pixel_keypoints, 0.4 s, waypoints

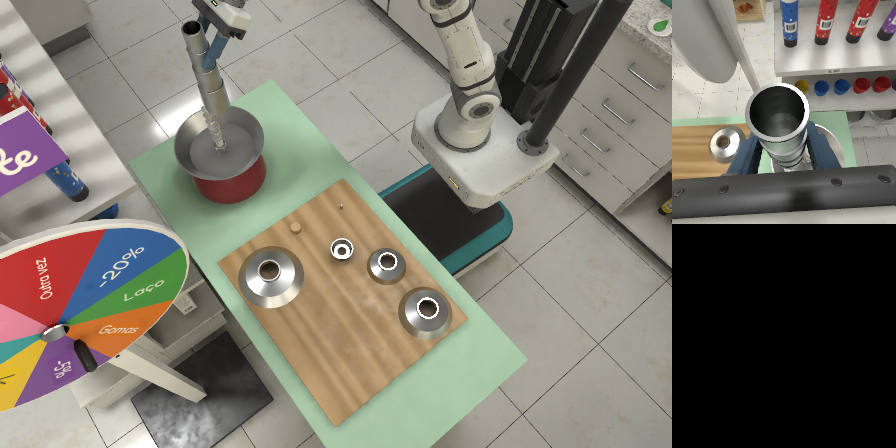R -264 -330 1008, -53 71 47, -64 -70 33, 44. Base. Camera 1274, 0 -43 -90

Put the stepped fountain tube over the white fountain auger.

R374147511353236514341214510 B500500500
